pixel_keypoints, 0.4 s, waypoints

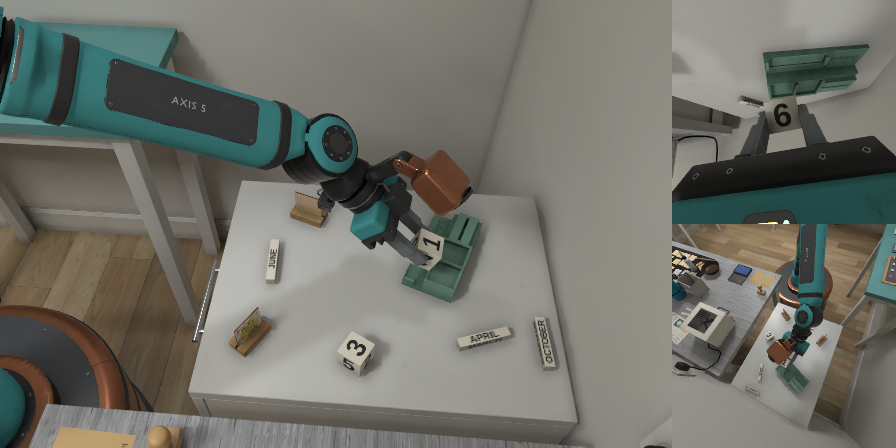R 127 32 853, 68 59 45, 24 -75 62, 39. Camera 1475, 0 -63 -77

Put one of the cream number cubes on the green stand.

R538476561596561517606527506
